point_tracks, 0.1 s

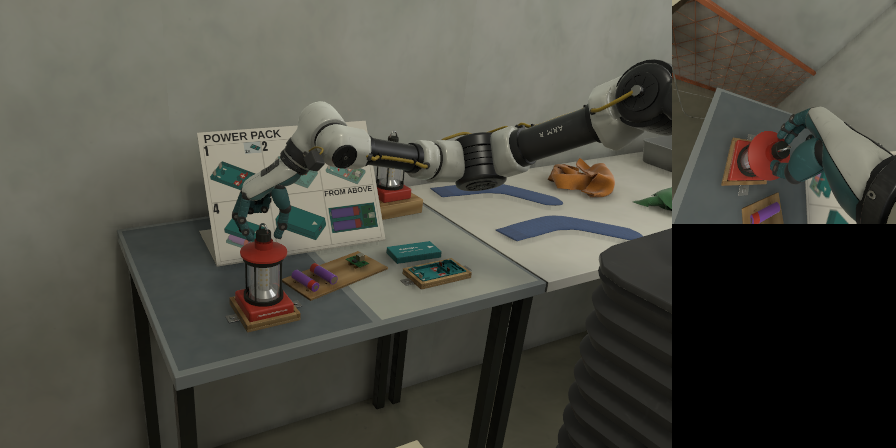R -133 15 1122, -3 90 43, -100 1 -9, 35, tips 15 22 124, 24 72 125, 6 72 125, -10 40 66, -22 40 58. Base. Camera 658, 4 -91 -41
0: (261.8, 169.6, 1.070)
1: (277.9, 230.9, 1.124)
2: (247.9, 231.1, 1.119)
3: (0.015, 0.022, 0.124)
4: (0.024, 0.072, 0.125)
5: (0.006, 0.072, 0.125)
6: (-0.010, 0.040, 0.066)
7: (-0.022, 0.040, 0.058)
base: (0.000, 0.000, 0.000)

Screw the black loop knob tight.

0: (261.8, 168.4, 1.072)
1: (276.4, 227.6, 1.134)
2: (248.5, 232.7, 1.110)
3: (0.015, 0.021, 0.124)
4: (0.023, 0.072, 0.126)
7: (-0.022, 0.040, 0.059)
